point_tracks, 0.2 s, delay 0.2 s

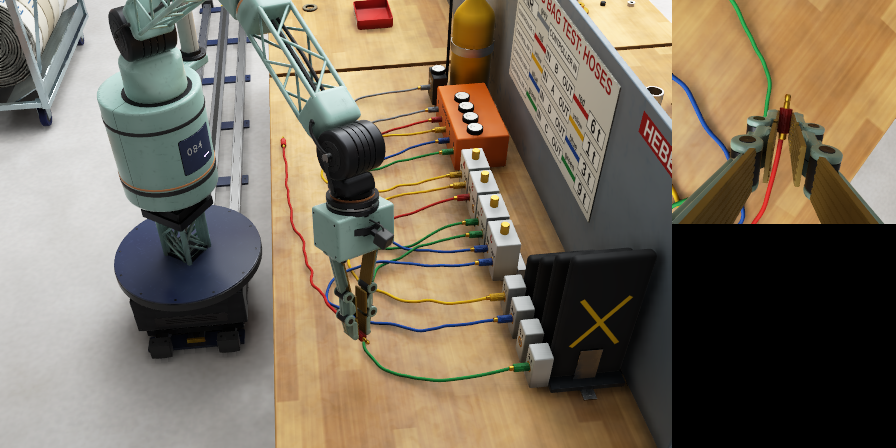R 38 182 1338, 4 89 45, -83 28 -49, 13. Base. Camera 1895, -4 -76 -65
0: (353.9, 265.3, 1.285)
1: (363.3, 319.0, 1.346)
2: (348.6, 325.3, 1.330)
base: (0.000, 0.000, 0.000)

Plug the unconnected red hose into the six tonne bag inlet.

0: (396.2, 264.6, 1.288)
1: (402.4, 321.2, 1.341)
2: (396.2, 326.1, 1.327)
